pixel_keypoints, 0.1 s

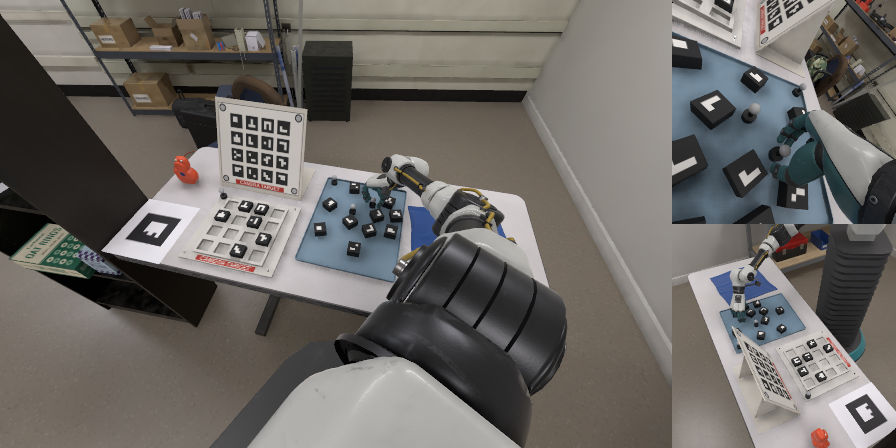R 138 -82 962, -1 62 78, -74 -53 42, 32, tips 15 24 125, 24 70 126, 6 70 125, -10 41 66, -22 39 59. Base. Head -50 51. Camera 732, 0 -62 -78

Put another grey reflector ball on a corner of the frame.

R540431509540472511532464506t500500500i500500500m500500500r500500500l500500500 B500500500
